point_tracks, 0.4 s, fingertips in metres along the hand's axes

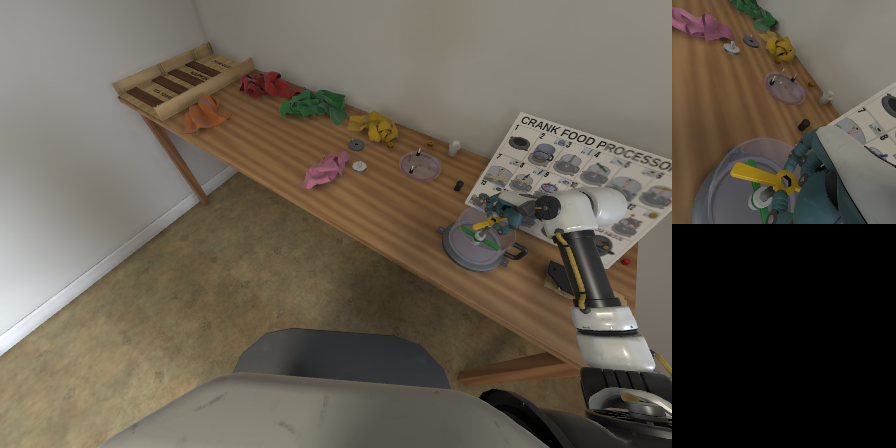R 415 -4 682, -13 58 80, -12 -82 57, 11, tips 17 28 107, 18 64 108, 6 44 64, -10 42 58, -22 42 52. Base. Head 4 56. Camera 687, 0 -56 -83
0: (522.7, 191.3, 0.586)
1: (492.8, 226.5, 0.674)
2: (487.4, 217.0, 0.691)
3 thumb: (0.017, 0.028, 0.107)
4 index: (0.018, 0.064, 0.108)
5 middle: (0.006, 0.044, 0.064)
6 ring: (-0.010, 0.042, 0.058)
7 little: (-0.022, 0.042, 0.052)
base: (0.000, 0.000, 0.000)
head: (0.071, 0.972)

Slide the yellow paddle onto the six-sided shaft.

0: (520.6, 194.0, 0.594)
1: (490.1, 227.1, 0.684)
2: (486.6, 221.1, 0.695)
3 thumb: (0.017, 0.032, 0.105)
4 index: (0.018, 0.060, 0.106)
6 ring: (-0.010, 0.041, 0.059)
7 little: (-0.021, 0.042, 0.052)
